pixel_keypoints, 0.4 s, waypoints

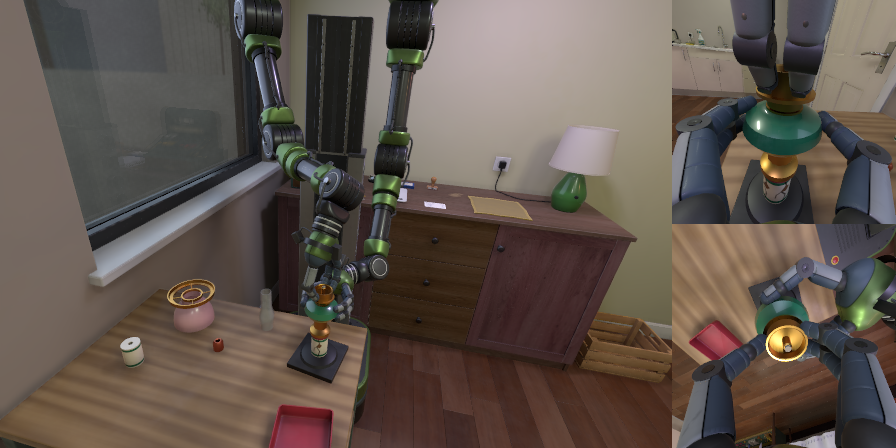R -33 152 759, -3 88 47, 55 -38 75, 35, tips 0 -25 144, 12 25 146, -12 28 147. L -34 197 780, -33 37 -87, -94 -19 27, 67, tips 0 44 145, 12 -37 146, -12 -43 146. Base. Camera 1420, 6 -91 -41

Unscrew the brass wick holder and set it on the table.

R489530497488605502485588493t500536481i500470488m500466486 L501583501471617499500629504t500458488i500526493m500534492 B500500500
